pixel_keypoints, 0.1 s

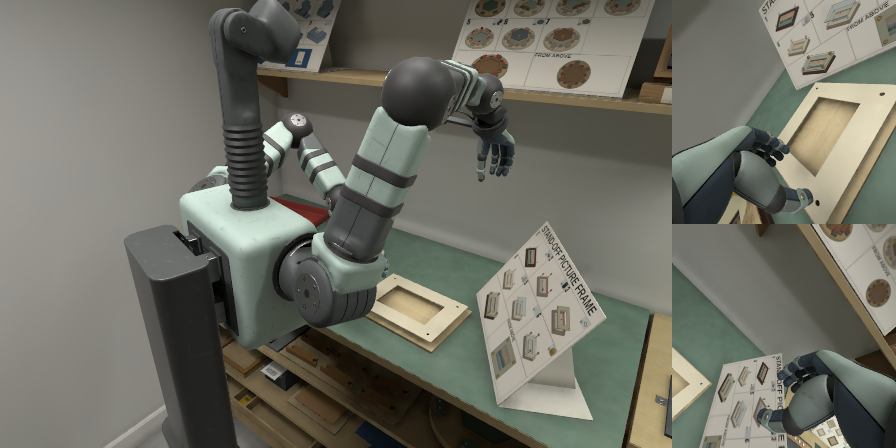R 326 -109 895, 1 90 44, 72 -31 62, 42, tips 13 12 104, 18 66 105, 3 67 106, -10 67 102. L 107 147 1167, 4 92 38, -82 25 -51, 50, tips 12 -8 104, 17 -70 105, 4 -71 105, -11 -71 102. Base. Camera 1617, -1 -90 -43

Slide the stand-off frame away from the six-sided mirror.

R660338499643429497658418502t500500500i500500500m500499499r500500500 L537519500526584498548571502t500501500i500500500m500500500r500500500 B488528509
